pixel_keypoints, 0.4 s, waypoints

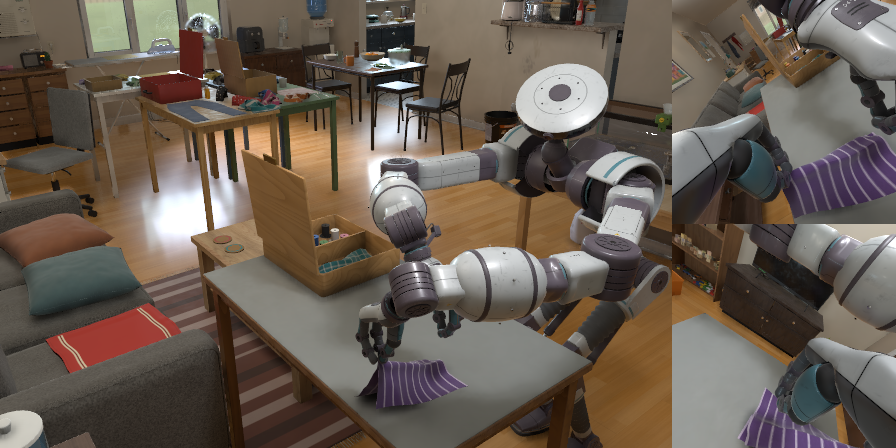R 253 240 1403, 3 92 39, 58 30 -75, 0, tips 21 53 151, 30 66 154, 6 65 153. L 99 286 1302, 3 92 39, 58 30 -75, 0, tips 21 -54 150, 30 -67 153, 6 -67 153. Base. Camera 915, -3 -92 -40

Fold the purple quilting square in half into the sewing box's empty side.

R608582500603647501609652501t502508498i499492498m499496500 L545621500t501492497i499507497m500502499 B500500500
